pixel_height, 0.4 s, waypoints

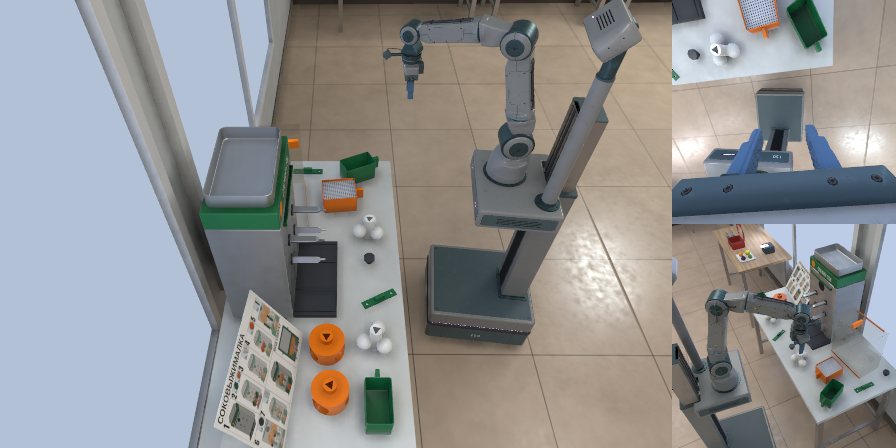R 263 1046 1553, 5 99 -9, 5 8 100, 50. Base. Camera 1547, -1 76 65, 100 1 0

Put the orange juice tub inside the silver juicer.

R391125362503495514500
